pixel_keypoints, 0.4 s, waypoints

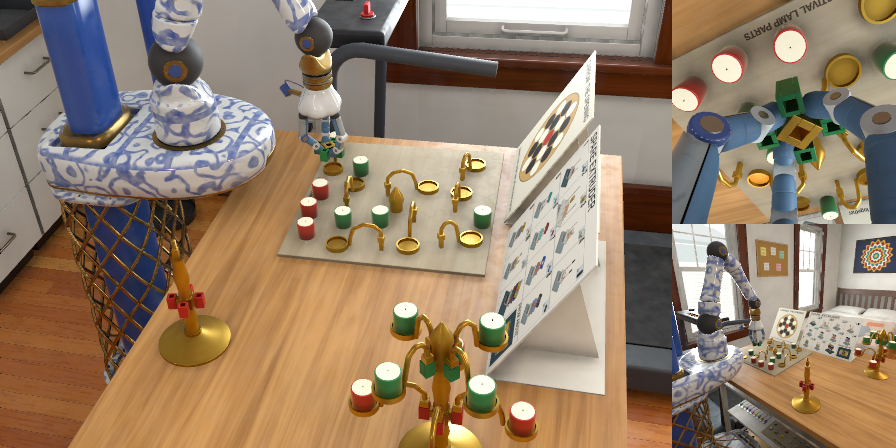R -26 -161 1785, 7 81 58, 92 -28 28, 18, tips 0 -6 145, 19 11 146, -19 11 146. Base. Camera 1050, -6 -81 -58

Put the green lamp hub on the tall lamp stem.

R450329438451410442462406439t500511494i484490492m514490493 B500500500
